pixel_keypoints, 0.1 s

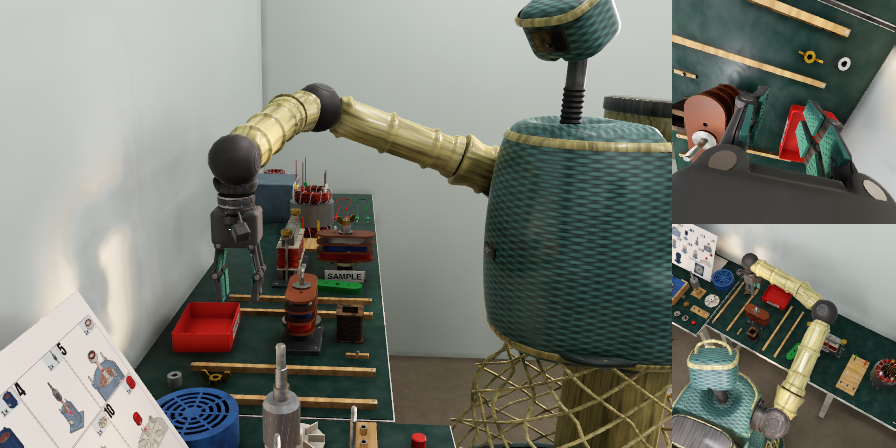R -172 115 1026, -1 96 27, -100 -2 4, 47. Base. Camera 534, 2 -96 -27

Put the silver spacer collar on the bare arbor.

R378527479399625480361623479 B500500500
